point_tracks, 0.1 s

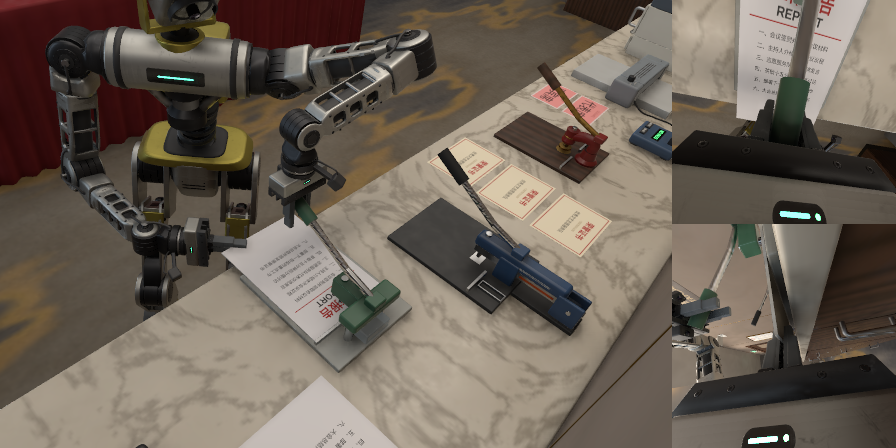R -213 49 1168, 99 8 9, -12 72 69, 2. L -82 -14 1063, -10 73 67, -70 43 -57, 28. Camera 1742, 13 -71 -69
0: (186.3, 240.5, 1.157)
1: (240.5, 241.1, 1.161)
2: (240.5, 248.0, 1.176)
10: (297.8, 169.0, 0.982)
11: (286.3, 221.0, 1.049)
12: (303.5, 211.1, 1.076)

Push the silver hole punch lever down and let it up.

0: (186.2, 240.7, 1.158)
1: (240.5, 238.1, 1.154)
2: (240.5, 251.3, 1.184)
10: (302.2, 166.4, 0.969)
11: (292.6, 214.3, 1.047)
12: (300.0, 210.1, 1.059)
